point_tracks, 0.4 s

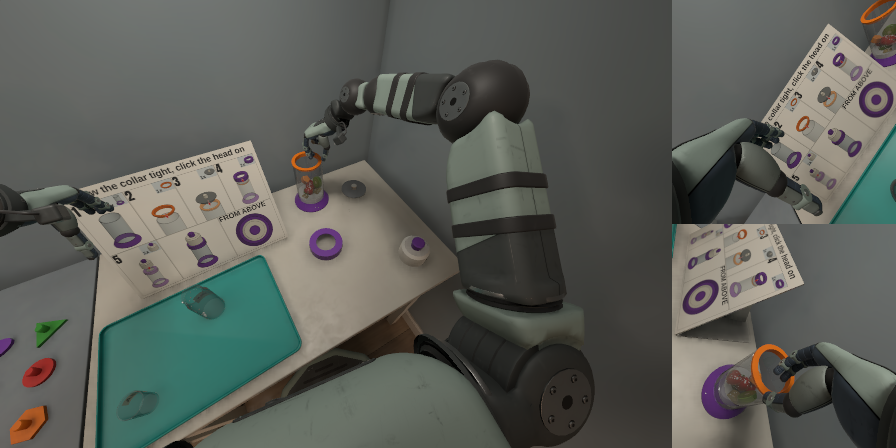R -54 -197 648, -2 58 81, -92 -32 21, 24, tips 13 21 105, 20 57 106, 5 58 105, -9 34 56. L -402 9 379, 0 58 81, 34 76 -55, 81, tips 13 10 103, 18 -89 104, 3 -89 105, -11 -90 102. Base. Head -20 54. Camera 612, 0 -59 -81
0: (313.8, 114.4, 0.550)
1: (323.3, 156.8, 0.643)
2: (309.6, 152.9, 0.653)
3: (0.013, 0.021, 0.105)
4: (0.020, 0.057, 0.106)
5: (0.005, 0.058, 0.105)
6: (-0.009, 0.034, 0.056)
10: (14.1, 174.3, 0.281)
11: (89.4, 253.0, 0.351)
12: (103.7, 206.6, 0.406)
13: (0.013, 0.010, 0.103)
14: (0.018, -0.089, 0.104)
15: (0.003, -0.089, 0.105)
16: (-0.011, -0.090, 0.102)
base: (0.000, 0.000, 0.000)
head: (-0.350, 0.943)

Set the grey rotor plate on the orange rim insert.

0: (334.3, 107.2, 0.559)
1: (341.9, 151.3, 0.649)
2: (325.8, 145.5, 0.664)
3: (0.013, 0.016, 0.105)
4: (0.020, 0.063, 0.106)
5: (0.005, 0.063, 0.105)
6: (-0.009, 0.033, 0.056)
10: (13.6, 174.5, 0.281)
11: (89.0, 253.3, 0.351)
12: (103.4, 206.7, 0.406)
